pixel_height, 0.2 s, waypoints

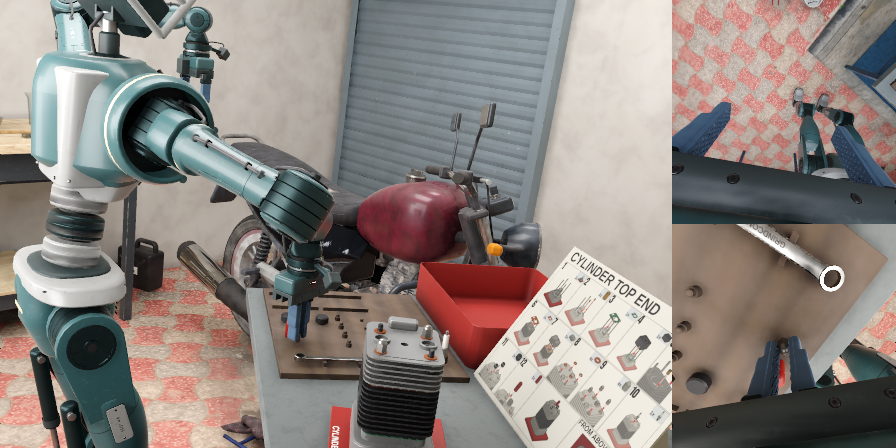R -9 555 1259, 1 100 0, -61 1 -80, 12. L -335 221 1822, 0 100 0, 57 0 -82, 110. Base. Camera 592, 3 26 97, 99 -12 0

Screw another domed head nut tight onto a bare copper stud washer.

R303321067499500500488 L193104372 B500500500
